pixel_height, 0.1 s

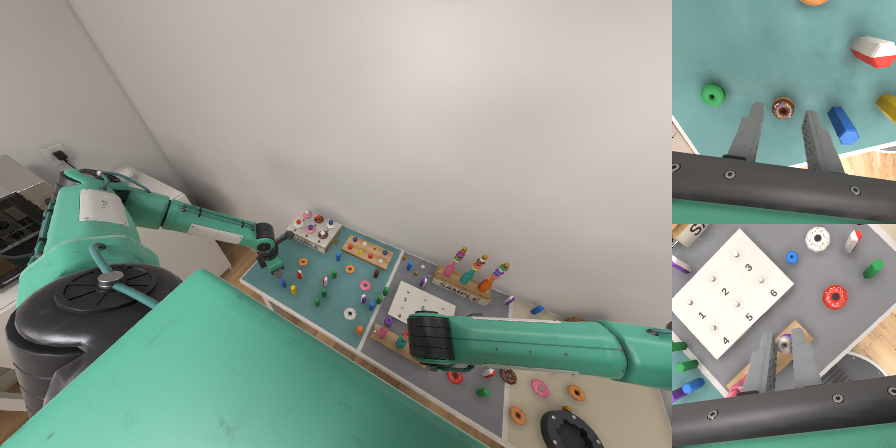R 252 611 158, 42 88 21, 44 0 -90, 15. L -227 756 435, 1 100 0, 54 0 -84, 36. Base. Camera 790, 0 75 67, 100 0 0

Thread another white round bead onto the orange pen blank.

R435339174500500500493 L276270034500500500500 B500500500
